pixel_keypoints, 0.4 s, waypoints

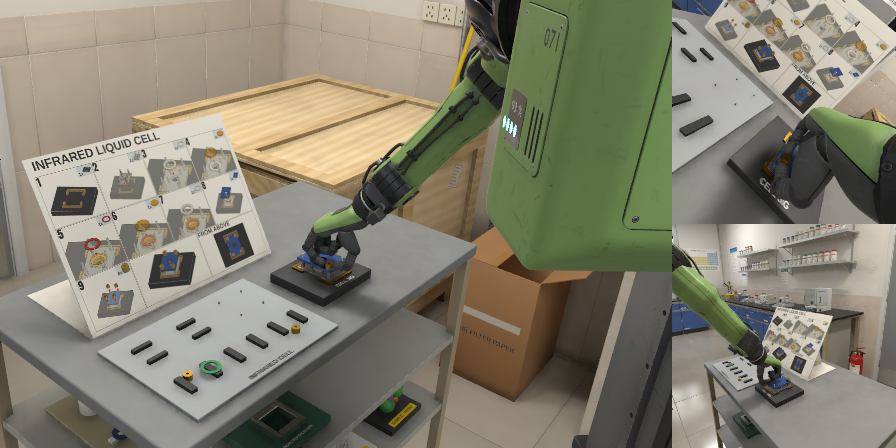R -12 83 1268, -7 90 43, -91 -23 35, 7, tips 19 32 106, 18 63 108, 7 44 69, -10 42 62. Base. Camera 658, 7 -90 -42

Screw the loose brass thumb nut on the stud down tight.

R497478500497567501487562499t488503500i511495500m500500499r500500500
